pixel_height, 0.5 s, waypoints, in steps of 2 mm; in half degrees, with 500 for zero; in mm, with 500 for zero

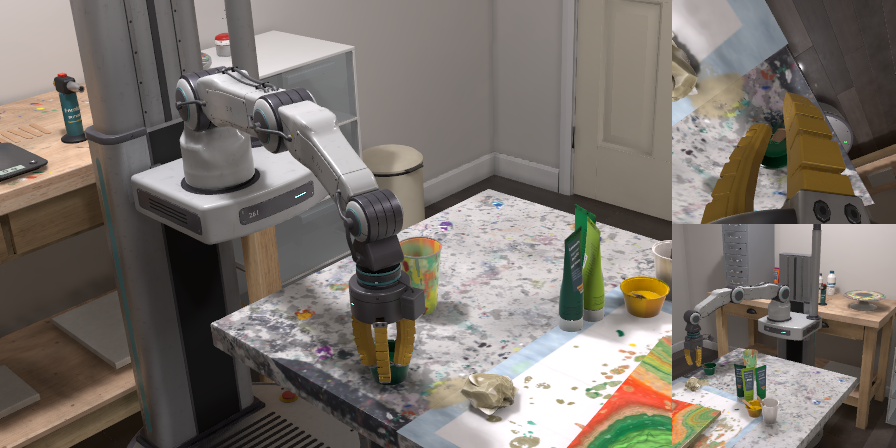R 12 794 1208, 1 100 -1, -91 0 -42, 30. Camera 1614, -3 42 91, 100 8 0

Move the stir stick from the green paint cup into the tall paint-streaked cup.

R385366410500500500483
